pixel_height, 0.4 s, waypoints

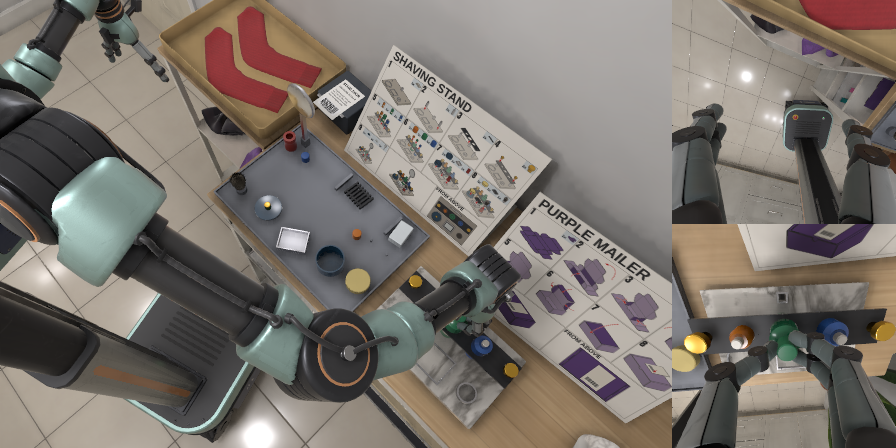R 241 904 213, 5 100 -3, 70 -6 -71, 10, tips 0 -14 145, 12 13 146, -12 14 147. L -477 843 804, 0 100 0, 88 0 -47, 126, tips 0 75 145, 12 -74 147, -12 -74 147. Base. Camera 1032, 0 91 41, 100 0 0

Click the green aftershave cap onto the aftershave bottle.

R458315122500500500490t500517492i500487494m500484494 L137064189500500500500 B500499500
